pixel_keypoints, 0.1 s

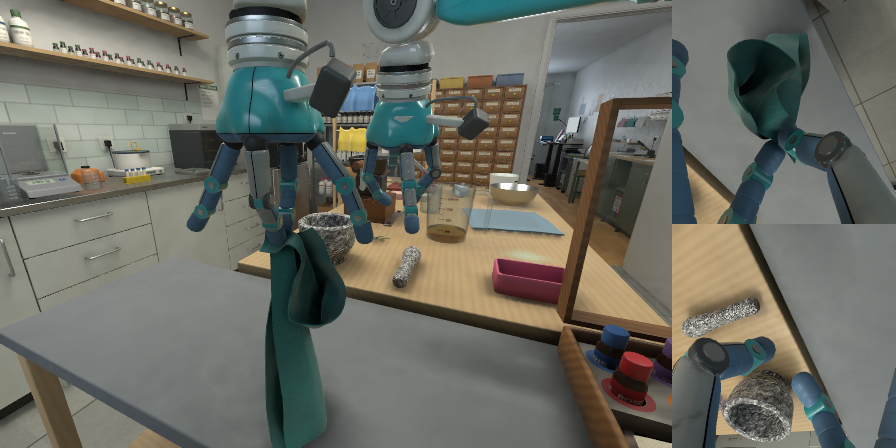R 87 -37 408, 8 86 51, -100 4 8, 20, tips 0 -17 124, 95 0 110, 0 17 123, -95 0 110. L -51 4 268, 0 96 29, -17 29 -94, 0, tips 0 4 124, 76 0 122, 0 -8 123, -81 0 120. Base. Head 0 17. Camera 1162, 0 -95 -30

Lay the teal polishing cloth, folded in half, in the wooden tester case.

R566319499580457498546459499t500498499i501500499m500502500r498500498 L434284499t500474479i500500500m500535469r496500497 B500500500 E500501
